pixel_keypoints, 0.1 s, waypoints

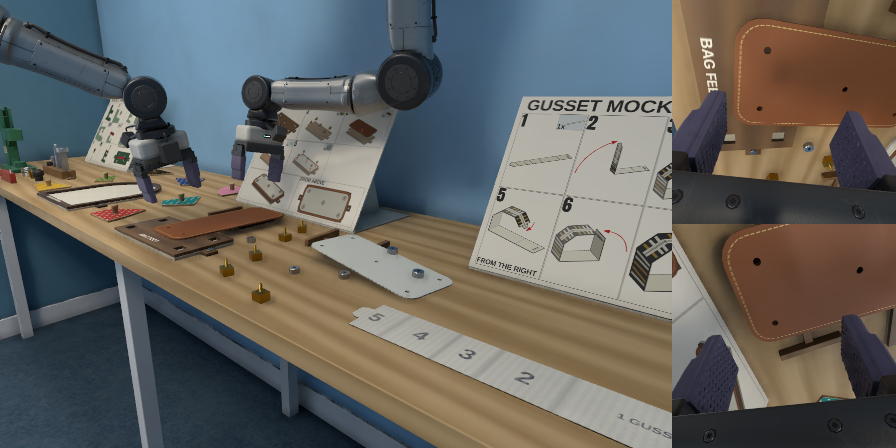R -175 -108 1019, -12 98 16, -74 2 -67, 82. L -318 -70 895, 14 91 39, 71 -36 60, 82. Base. Camera 275, -1 -96 -27

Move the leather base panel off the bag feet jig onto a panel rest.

R424346499438430499399426498 L318354494359434494311459494 B500500500
